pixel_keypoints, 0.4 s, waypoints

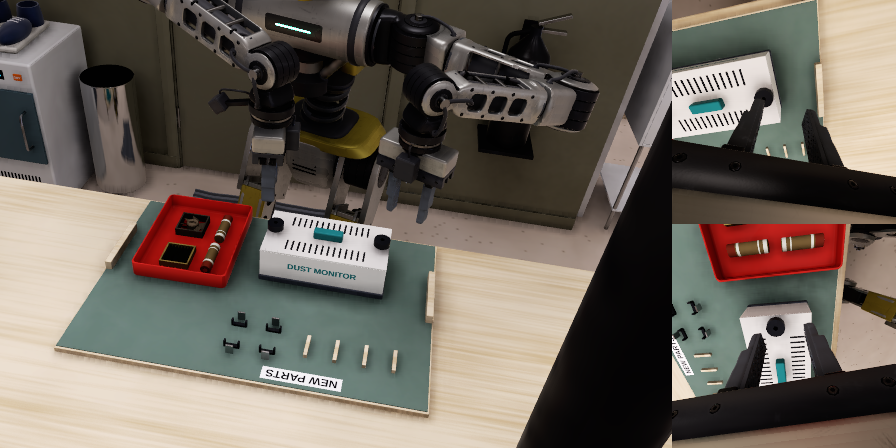R -109 -65 1060, -9 79 61, 1 -61 79, 43. L 114 -25 1035, -8 78 61, 85 38 -37, 43. Camera 1614, 8 -78 -62

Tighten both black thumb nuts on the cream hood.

R411294521418412514405370526 L613360486626466493571451481
